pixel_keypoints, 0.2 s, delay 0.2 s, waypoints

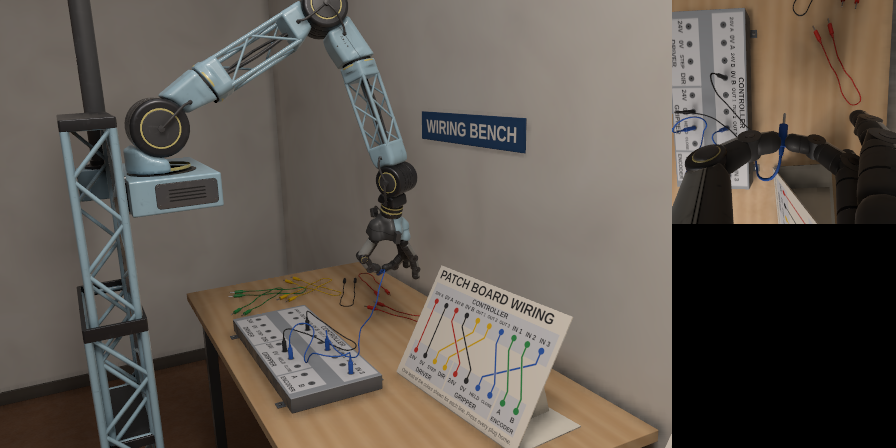R 126 129 1690, -11 88 45, 94 -6 35, 4, tips 0 -16 159, 30 94 177, 0 11 160, -30 95 176. Base. Camera 765, -5 -97 -24

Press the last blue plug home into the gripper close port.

R544504516537568490541568491t500518488i500501500m500473482r500501500 B500500501
